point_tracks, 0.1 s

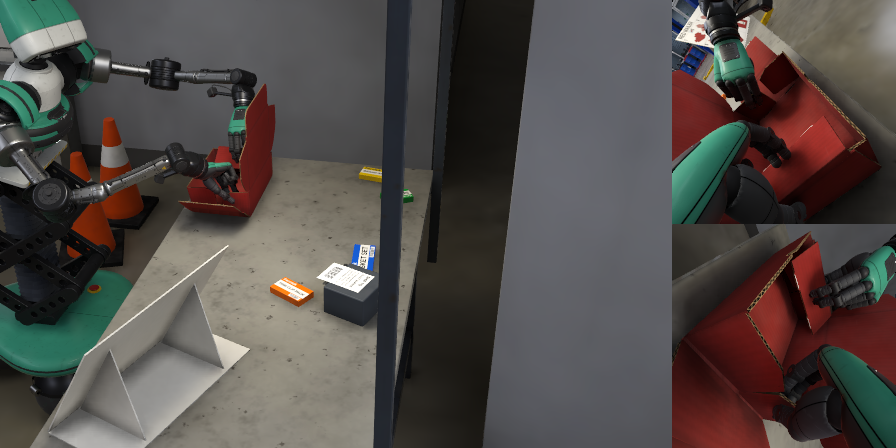R -290 -70 2499, 56 77 31, 24 -51 83, 0, tips 13 40 124, 22 51 124, 5 52 124, -10 43 56, -22 42 51. L -277 -209 2679, 17 87 47, 21 -50 84, 49, tips 15 -16 125, 23 -80 125, 6 -78 125, -10 -40 66, -21 -39 59. Base. Camera 2071, 0 -85 -52
0: (204.2, 163.4, 2.462)
1: (229.2, 199.4, 2.491)
2: (231.6, 195.9, 2.507)
3: (0.013, 0.040, 0.124)
4: (0.022, 0.051, 0.124)
5: (0.005, 0.052, 0.124)
6: (-0.010, 0.043, 0.056)
7: (-0.022, 0.042, 0.051)
10: (232.7, 115.4, 2.623)
11: (245.2, 147.7, 2.708)
12: (238.3, 157.7, 2.650)
13: (0.015, -0.016, 0.125)
14: (0.023, -0.080, 0.125)
15: (0.006, -0.078, 0.125)
16: (-0.010, -0.040, 0.066)
17: (-0.021, -0.039, 0.059)
base: (0.000, 0.000, 0.000)

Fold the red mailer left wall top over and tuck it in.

0: (205.9, 167.0, 2.466)
1: (230.0, 203.4, 2.495)
2: (232.5, 199.9, 2.511)
3: (0.022, 0.077, 0.103)
4: (0.019, 0.036, 0.116)
5: (0.005, 0.034, 0.115)
6: (-0.010, 0.044, 0.056)
10: (234.0, 119.5, 2.631)
11: (245.5, 152.7, 2.710)
12: (240.4, 160.3, 2.667)
13: (0.015, -0.018, 0.125)
14: (0.023, -0.075, 0.125)
15: (0.006, -0.073, 0.125)
16: (-0.011, -0.040, 0.066)
17: (-0.021, -0.040, 0.060)
